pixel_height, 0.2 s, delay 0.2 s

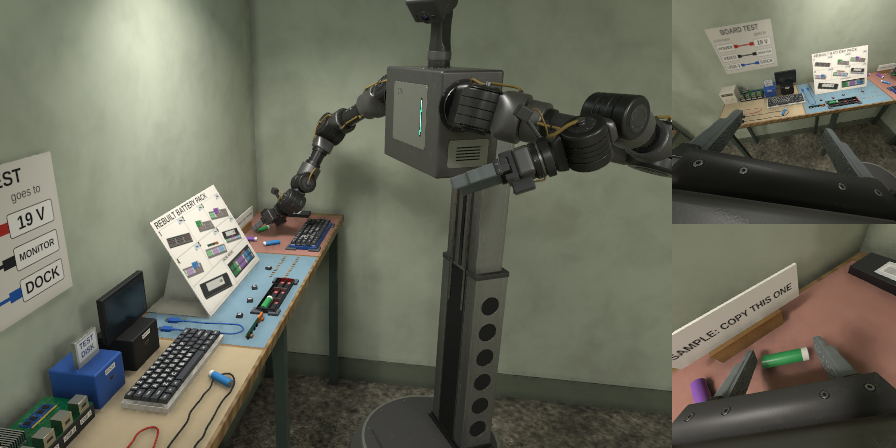R -292 676 2028, -64 61 46, 59 0 81, 79. L 227 233 922, -89 40 22, 36 32 88, 110. Base. Camera 703, 0 31 95, 100 0 0

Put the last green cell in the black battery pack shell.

R262224027500500500474 L463185470 B500500500
